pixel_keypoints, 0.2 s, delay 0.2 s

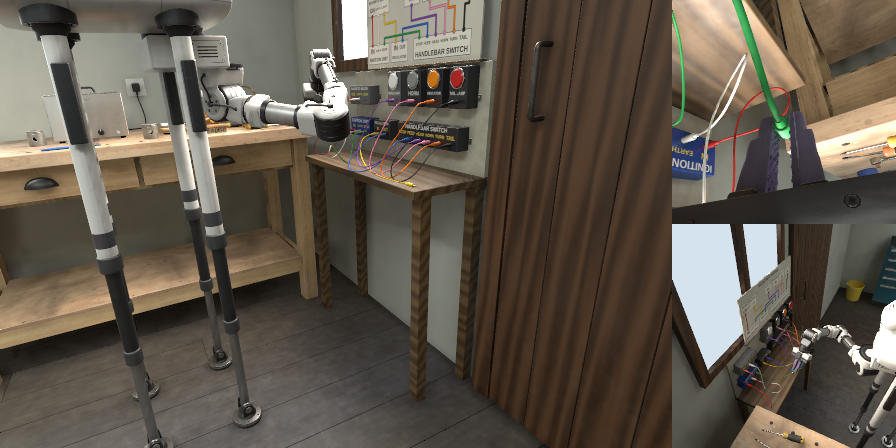R -68 -416 1519, -8 57 82, -98 11 -17, 11. Base. Camera 1061, -5 -94 -33

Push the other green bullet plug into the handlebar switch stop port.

R497278466504319467498319472 B500500500
